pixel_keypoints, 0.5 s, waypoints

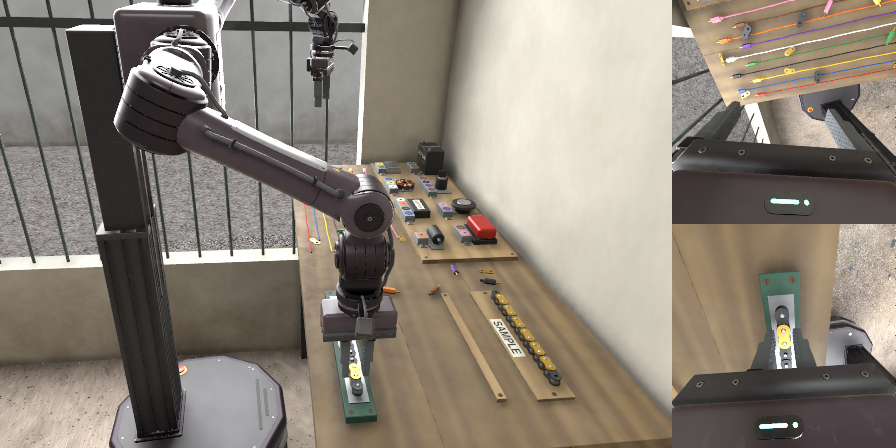R 31 230 795, -3 90 44, -99 3 -13, 22. L -41 -372 1466, -3 90 44, -17 43 -89, 110. Base. Camera 596, 2 -90 -44

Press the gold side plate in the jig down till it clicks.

R521612497531704497505707497 L486249500481319500489306500 B500500500
